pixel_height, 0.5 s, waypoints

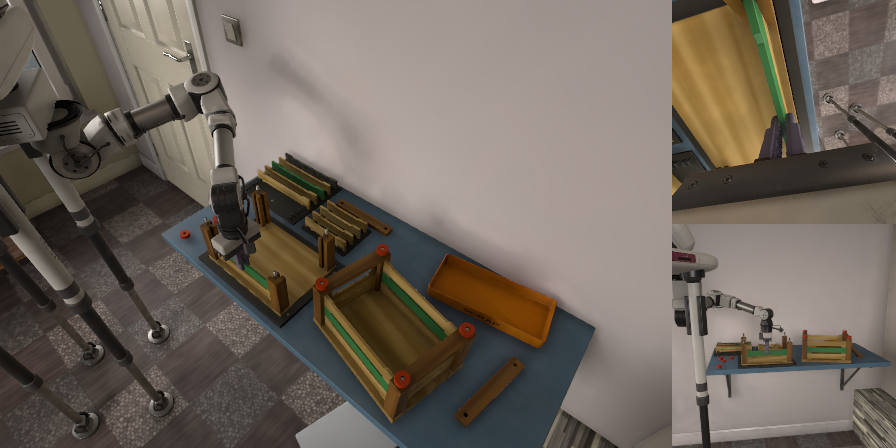R -239 796 659, 0 100 0, -66 0 -75, 7. Base. Camera 873, 0 70 71, 100 -1 0

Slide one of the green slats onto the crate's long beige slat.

R242262077500500500513
